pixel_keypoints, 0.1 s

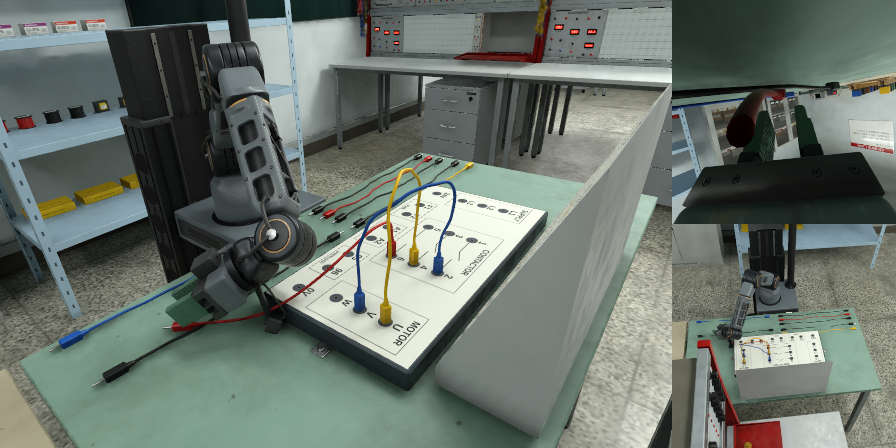R -227 122 628, -83 52 17, 10 46 -88, 28. Base. Camera 431, -5 -89 -46

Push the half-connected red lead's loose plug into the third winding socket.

R412570509 B500500500
